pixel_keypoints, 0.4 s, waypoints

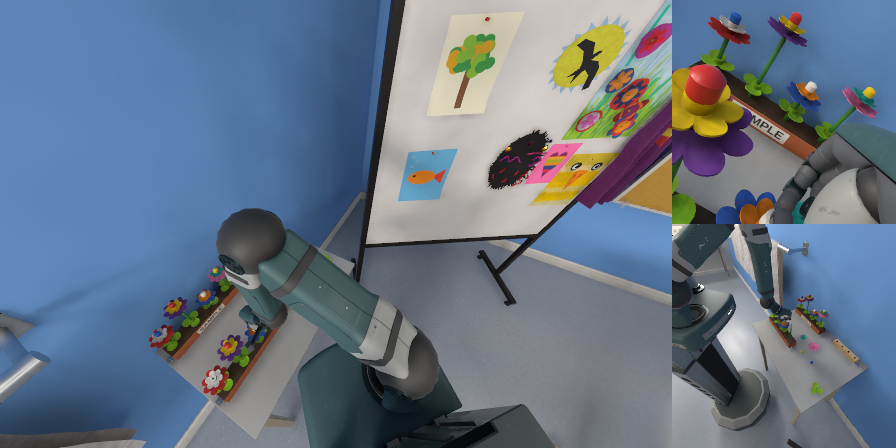R -288 360 783, -8 75 66, -81 -43 39, 0, tips 18 38 104, 20 51 106, 6 43 73. Base. Camera 962, 0 -67 -74

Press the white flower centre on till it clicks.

R411627501419654502415649502t500507498i500494499m500500500 B500500500
